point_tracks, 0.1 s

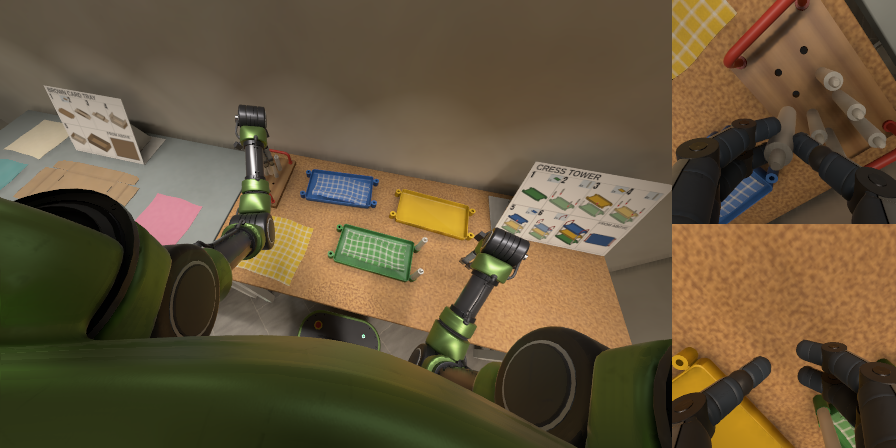R 452 115 755, 0 46 89, -74 60 -31, 20, tips 0 -19 145, 12 18 146, -12 18 146. L -277 -250 895, 4 52 85, -50 -73 46, 8, tips 0 13 145, 12 -11 146, -12 -13 147. Base. Camera 845, 0 -46 -89
0: (491.2, 243.7, 0.648)
1: (472.3, 253.2, 0.761)
2: (465.7, 260.8, 0.749)
3: (0.000, -0.019, 0.145)
4: (0.012, 0.018, 0.146)
5: (-0.012, 0.018, 0.146)
10: (255.5, 134.7, 0.792)
11: (264.4, 158.2, 0.901)
12: (267.0, 162.5, 0.888)
13: (0.000, 0.013, 0.145)
14: (0.012, -0.011, 0.146)
15: (-0.012, -0.013, 0.147)
base: (0.000, 0.000, 0.000)

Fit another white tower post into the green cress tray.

10: (258.2, 134.0, 0.779)
11: (267.3, 158.8, 0.886)
12: (269.1, 161.8, 0.877)
13: (0.000, -0.008, 0.134)
14: (0.012, 0.005, 0.139)
15: (-0.012, 0.007, 0.138)
